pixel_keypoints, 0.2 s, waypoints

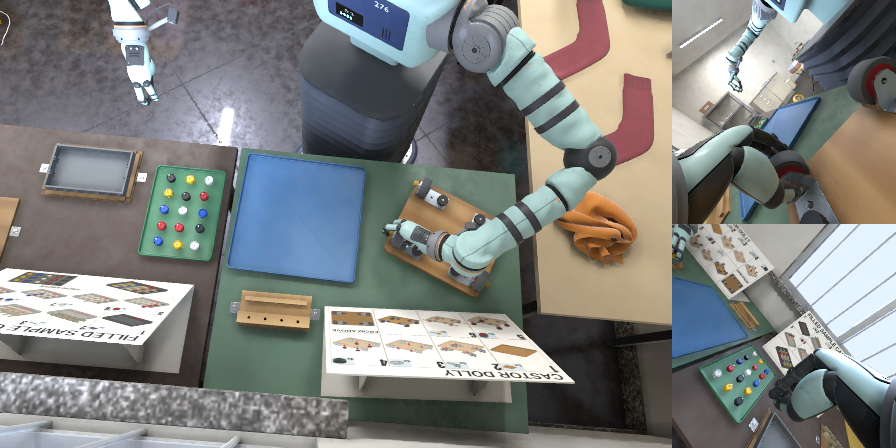R -384 -264 969, -6 48 88, 7 88 -47, 0, tips 9 36 102, 19 38 104, 2 42 106. L 147 29 1082, -29 19 94, 82 55 14, 28, tips 12 -20 104, 20 -56 104, 3 -64 105. Base. Camera 1065, 6 -32 -94

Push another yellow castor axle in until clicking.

R299242500318305500317316500t500500500i500499500m500499500 L585503500571527500551506499t501505500i499490501m501498499 B500500500
